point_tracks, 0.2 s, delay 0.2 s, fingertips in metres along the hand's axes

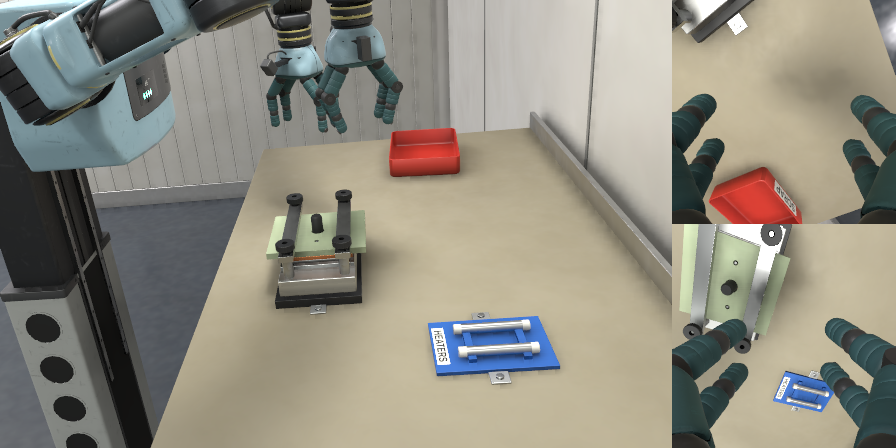R 37 -161 1001, 10 90 43, 95 -22 23, 53, tips 19 -33 131, 19 36 131, -19 36 131, -19 -36 131. L -58 -192 1219, 9 90 42, -82 -17 55, 92, tips 19 54 131, 19 -54 131, -19 -54 131, -19 54 131. Base. Camera 530, -9 -90 -42
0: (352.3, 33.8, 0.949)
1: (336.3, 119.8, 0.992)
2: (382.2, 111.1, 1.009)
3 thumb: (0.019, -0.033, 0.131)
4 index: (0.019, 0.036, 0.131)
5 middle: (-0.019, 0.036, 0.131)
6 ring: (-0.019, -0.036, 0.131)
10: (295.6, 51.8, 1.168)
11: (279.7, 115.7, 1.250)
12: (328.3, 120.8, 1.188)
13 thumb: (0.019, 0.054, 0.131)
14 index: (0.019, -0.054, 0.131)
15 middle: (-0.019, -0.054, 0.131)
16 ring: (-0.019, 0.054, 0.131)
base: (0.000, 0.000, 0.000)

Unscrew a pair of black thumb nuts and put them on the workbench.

0: (335.1, 86.2, 0.916)
1: (327.5, 165.1, 0.984)
2: (358.9, 171.0, 0.949)
3 thumb: (0.019, -0.023, 0.130)
4 index: (0.019, 0.023, 0.130)
5 middle: (-0.019, 0.023, 0.130)
6 ring: (-0.019, -0.023, 0.130)
10: (295.6, 81.6, 1.096)
11: (290.9, 146.4, 1.175)
12: (317.8, 155.3, 1.118)
13 thumb: (0.019, 0.034, 0.131)
14 index: (0.019, -0.037, 0.131)
15 middle: (-0.019, -0.036, 0.131)
16 ring: (-0.019, 0.037, 0.131)
